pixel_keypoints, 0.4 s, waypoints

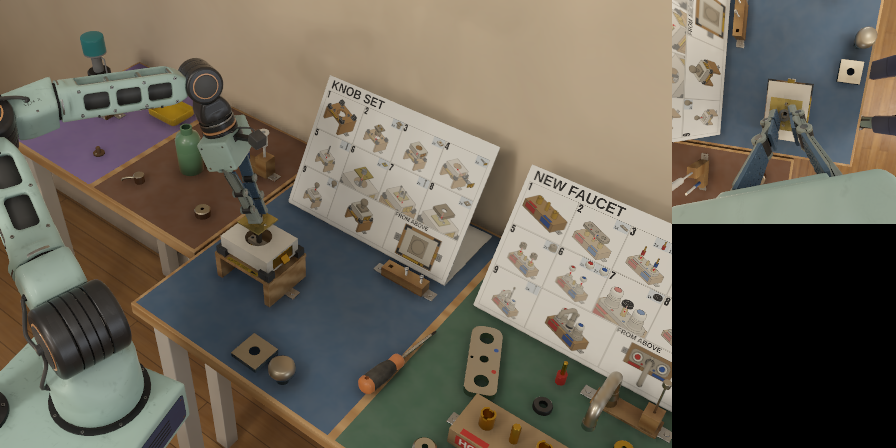R -154 -28 1513, 28 77 57, -28 63 -72, 18. Base. Camera 1963, 1 -75 -66

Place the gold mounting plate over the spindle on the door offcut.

R397407504420478500417488508
